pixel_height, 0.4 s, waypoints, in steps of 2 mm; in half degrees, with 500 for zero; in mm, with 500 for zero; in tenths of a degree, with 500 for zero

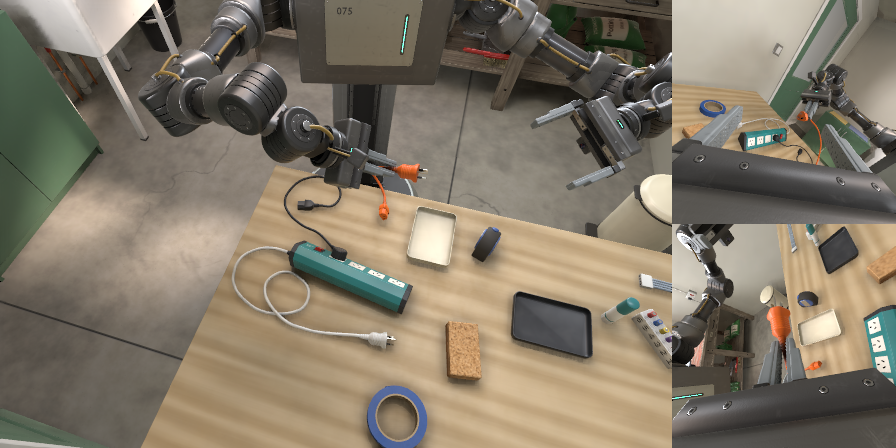R 91 587 487, 79 58 17, -19 51 -84, 8. L 369 520 463, -92 7 -39, -39 -30 87, 110. Base. Camera 1667, -1 85 53, 100 1 0

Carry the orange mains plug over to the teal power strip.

R386160551528523490492 L553149575506496502460 B500500500
